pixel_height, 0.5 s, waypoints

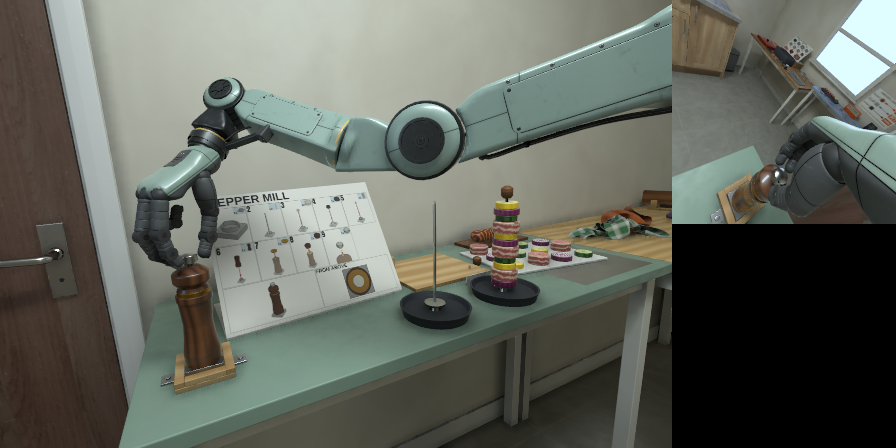R -236 122 486, 0 100 0, -60 0 -80, 31, tips 20 31 149, 31 82 150, 8 81 150, -13 48 79. Base. Camera 325, -1 19 98, 100 6 0

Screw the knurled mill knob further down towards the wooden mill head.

R187250203500500500472t500508500i500492500m500490500r500500500
